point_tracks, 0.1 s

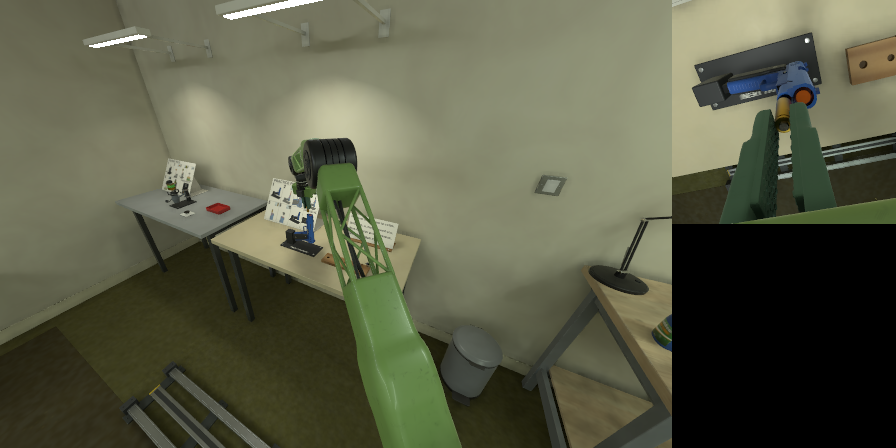R -147 -79 1161, 7 80 60, 88 23 -41, 11. Base. Head -14 29. Camera 761, 0 -87 -49
0: (303.1, 187.2, 1.089)
1: (304.2, 207.2, 1.167)
2: (309.2, 208.5, 1.155)
base: (0.000, 0.000, 0.000)
head: (-0.243, 0.510)

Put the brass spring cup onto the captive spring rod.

0: (302.8, 188.6, 1.092)
1: (304.9, 208.7, 1.168)
2: (308.2, 209.5, 1.159)
head: (-0.242, 0.511)
